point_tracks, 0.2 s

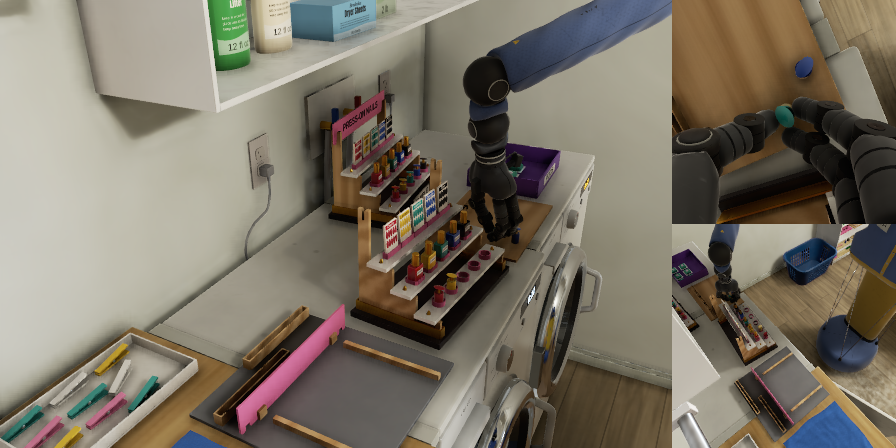R 346 10 1407, 19 77 61, 51 45 -73, 6, tips 0 -16 177, 15 16 179, -15 9 177. Camera 720, -4 -89 -46
0: (490.8, 183.0, 1.335)
1: (489.0, 224.7, 1.417)
2: (497.1, 230.1, 1.398)
3: (0.000, -0.016, 0.177)
4: (0.015, 0.016, 0.179)
5: (-0.015, 0.009, 0.177)

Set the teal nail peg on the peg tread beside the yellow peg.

0: (496.3, 176.3, 1.300)
1: (493.1, 219.8, 1.382)
2: (500.4, 223.6, 1.368)
3: (0.000, -0.012, 0.176)
4: (0.015, 0.012, 0.178)
